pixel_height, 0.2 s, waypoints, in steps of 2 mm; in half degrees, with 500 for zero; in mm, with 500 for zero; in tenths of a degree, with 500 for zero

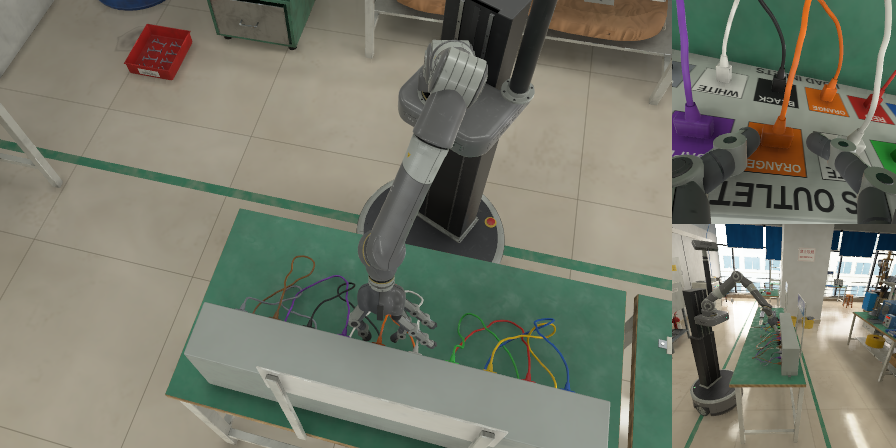R 39 1468 508, 0 93 -38, 100 -3 -8, 45, tips 0 -36 176, 30 125 157, 0 32 178, -30 123 159. Base. Camera 2471, -4 87 49, 100 5 0

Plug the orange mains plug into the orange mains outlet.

R384315515500500500505t500497500i500500500m500504500r500502498 B500500500
